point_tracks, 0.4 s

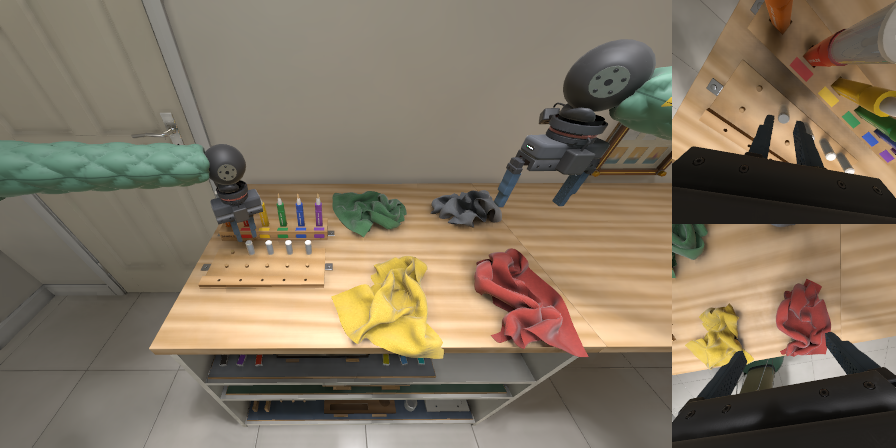R 384 -49 483, 0 77 64, 100 -2 2, 110. L -247 29 677, 0 77 64, 87 -31 38, 28. Base. Camera 532, 0 -77 -64
0: (566.7, 137.9, 0.407)
1: (497.5, 198.9, 0.482)
2: (562.4, 197.7, 0.485)
10: (234.1, 197.0, 0.601)
11: (254.0, 230.7, 0.686)
12: (236.4, 236.3, 0.668)
base: (0.000, 0.000, 0.000)

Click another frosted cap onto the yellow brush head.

0: (566.7, 137.9, 0.406)
1: (497.5, 198.9, 0.482)
2: (562.3, 197.7, 0.485)
10: (234.9, 200.8, 0.607)
11: (254.6, 233.7, 0.693)
12: (237.2, 239.4, 0.675)
